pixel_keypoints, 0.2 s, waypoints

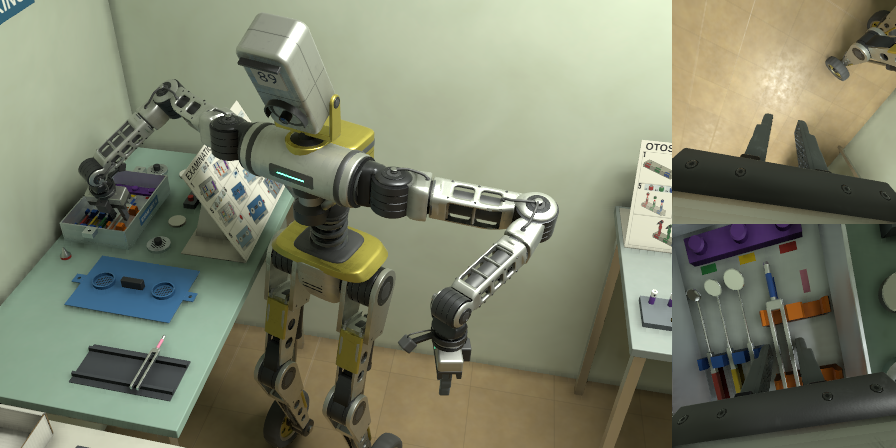R -630 -26 2110, 8 54 84, 98 12 -18, 30. L 219 323 1478, 1 80 60, 1 -60 80, 29. Base. Camera 2105, -1 -79 -61

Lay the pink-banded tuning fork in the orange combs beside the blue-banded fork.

R270447498274481499293485498
